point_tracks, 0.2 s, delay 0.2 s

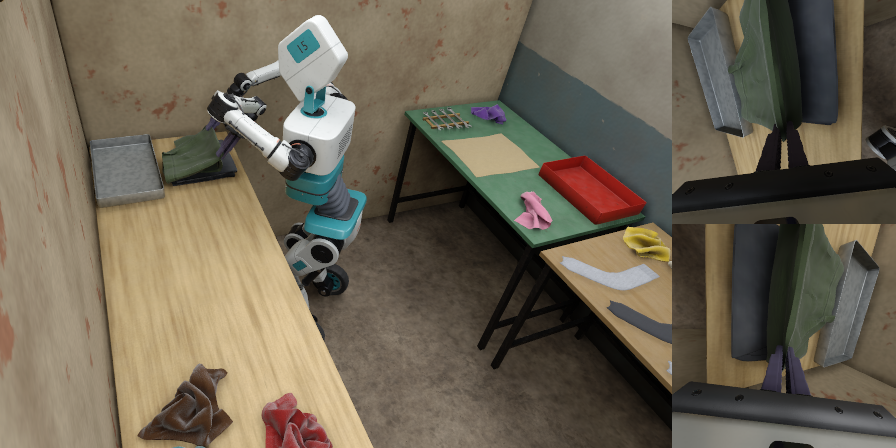R -563 -427 2254, -63 71 32, -68 -29 -68, 7. L -481 -291 2112, -63 71 32, 67 29 68, 10. Base. Camera 2134, 11 -75 -66
0: (223.9, 106.2, 2.215)
1: (211.5, 128.6, 2.263)
2: (206.4, 126.0, 2.245)
10: (236.3, 131.3, 2.073)
11: (222.9, 154.7, 2.122)
12: (217.0, 151.9, 2.101)
base: (0.000, 0.000, 0.000)

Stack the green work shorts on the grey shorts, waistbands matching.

0: (224.7, 106.9, 2.219)
1: (212.3, 129.2, 2.267)
2: (207.2, 126.7, 2.248)
10: (237.0, 132.1, 2.077)
11: (223.5, 155.3, 2.124)
12: (218.3, 152.9, 2.107)
